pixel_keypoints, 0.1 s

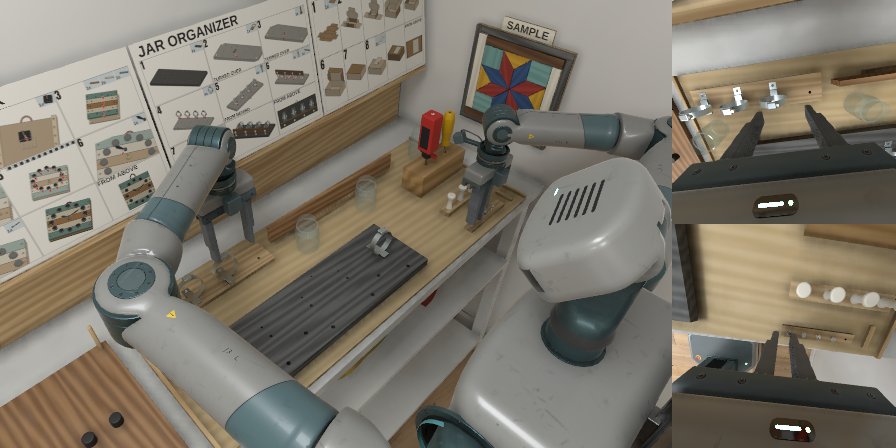R 345 -19 1235, -2 74 67, 73 -45 52, 20. L -223 47 1075, 0 73 68, 71 -48 51, 77. Base. Camera 887, 0 -73 -68

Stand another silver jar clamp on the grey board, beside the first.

R648429500 L376473499403519500366552499 B500500500
